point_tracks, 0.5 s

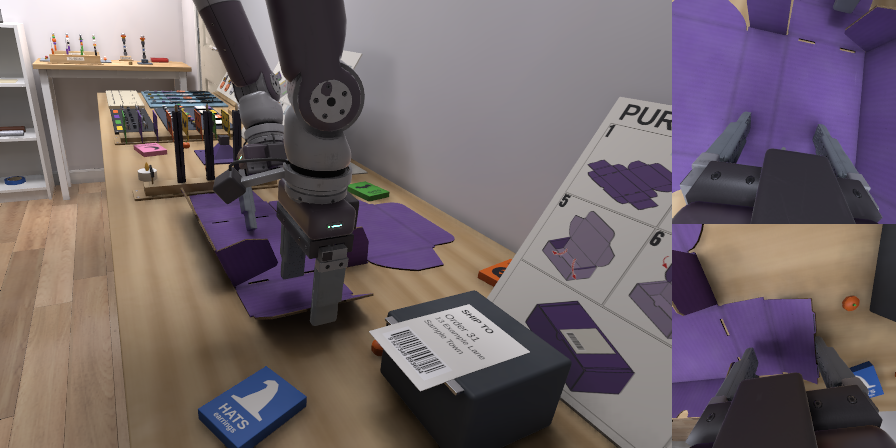R -33 75 524, -10 88 46, 44 45 -77, 81. L -91 -9 744, 19 98 -9, -89 13 -44, 90. Base. Camera 318, 6 -91 -40
0: (314.6, 193.0, 0.468)
1: (290.4, 264.8, 0.562)
2: (324.8, 314.2, 0.485)
10: (267.0, 147.5, 0.755)
11: (247.2, 222.1, 0.720)
12: (310.3, 213.7, 0.768)
base: (0.000, 0.000, 0.000)

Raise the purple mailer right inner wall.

0: (311.3, 168.8, 0.473)
1: (287.8, 243.0, 0.565)
2: (317.0, 285.7, 0.498)
10: (266.6, 156.9, 0.758)
11: (245.7, 231.5, 0.724)
12: (308.8, 223.3, 0.772)
